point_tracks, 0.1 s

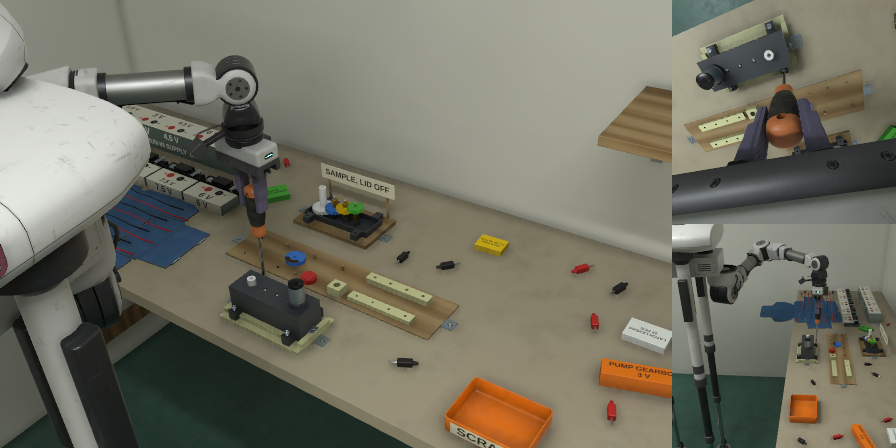R -143 -39 1328, 7 84 54, -73 -32 60, 31. Camera 892, -6 -84 -55
0: (243.6, 138.4, 1.263)
1: (262.7, 205.2, 1.312)
2: (242.9, 196.1, 1.343)

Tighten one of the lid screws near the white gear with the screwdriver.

0: (242.8, 137.9, 1.263)
1: (263.7, 200.7, 1.323)
2: (240.5, 199.5, 1.332)
